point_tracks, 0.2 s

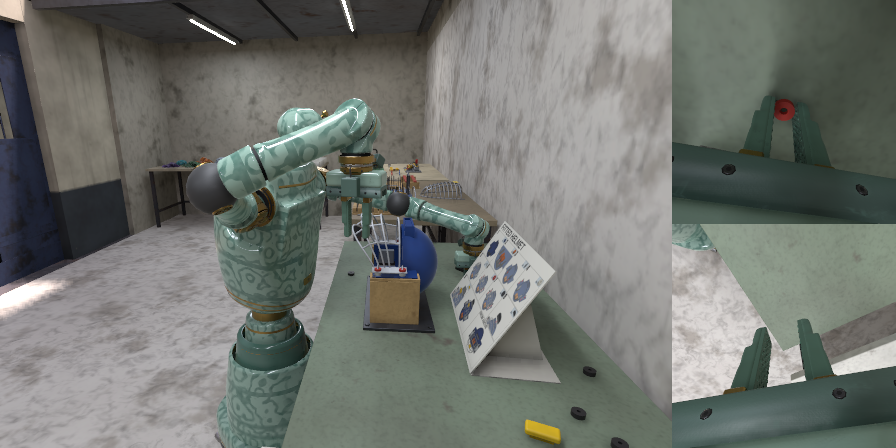R 42 14 766, 2 97 26, 93 7 -36, 27. L 469 215 1324, 2 97 25, 99 1 -11, 19. Base. Camera 1327, -2 -97 -26
0: (355.4, 170.5, 0.735)
1: (345.0, 229.1, 0.775)
2: (367.2, 231.0, 0.758)
10: (471.8, 251.9, 1.295)
11: (475.1, 284.7, 1.322)
12: (463.7, 284.4, 1.326)
base: (0.000, 0.000, 0.000)

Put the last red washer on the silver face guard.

0: (355.2, 170.4, 0.735)
1: (344.9, 229.0, 0.775)
2: (367.0, 230.9, 0.758)
10: (472.0, 247.8, 1.291)
11: (472.6, 280.7, 1.319)
12: (466.7, 280.6, 1.322)
